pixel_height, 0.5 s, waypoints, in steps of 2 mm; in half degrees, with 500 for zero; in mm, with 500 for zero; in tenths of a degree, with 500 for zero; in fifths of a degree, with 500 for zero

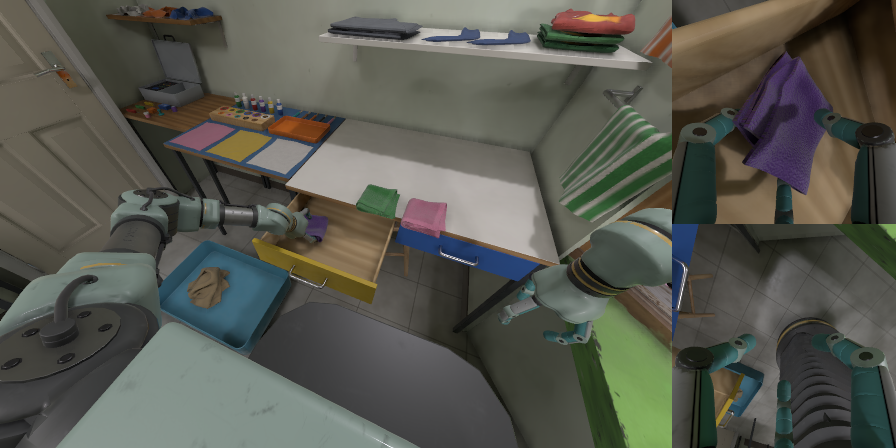R 384 461 163, 0 100 0, -38 0 -93, 72, tips 0 -44 146, 38 22 147, -38 22 147. L -120 662 568, 22 81 54, 31 -59 75, 77, tips 0 46 147, 40 -23 147, -40 -23 146. Base. Head 22 48. Camera 1321, 0 75 67, 100 0 0

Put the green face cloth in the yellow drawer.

R525315430500500500501t500500500i501500500m500500500 L304227331500500500499t500500500i500500500m500500500 B500500500 E499500
